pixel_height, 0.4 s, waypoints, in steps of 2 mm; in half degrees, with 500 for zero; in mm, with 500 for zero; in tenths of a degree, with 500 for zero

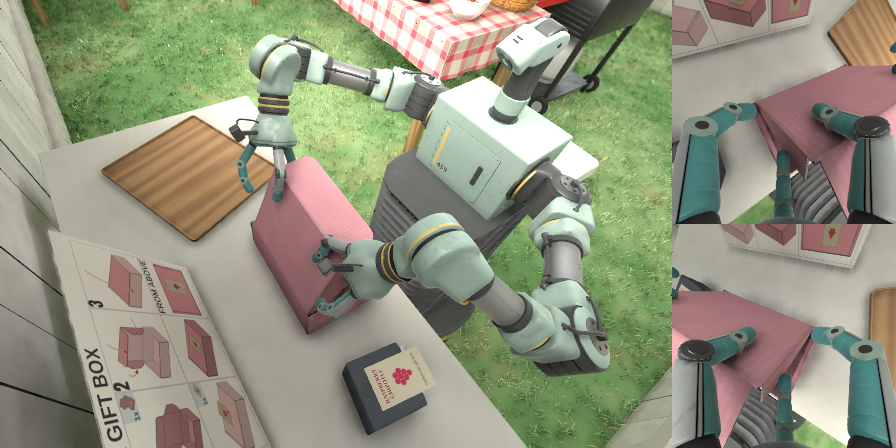R -80 561 486, -2 83 -56, -37 51 78, 73, tips 0 -44 147, 38 22 147, -39 24 147. L 46 562 284, -50 83 23, -54 -51 68, 73, tips 0 44 146, 38 -22 146, -39 -24 147. Base. Camera 1534, 8 81 58, 100 -10 0

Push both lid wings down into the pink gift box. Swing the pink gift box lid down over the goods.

R283193472495493516501t500500500i500500500m498497500 L340277471488508512501i500500500m497503500 B500500500
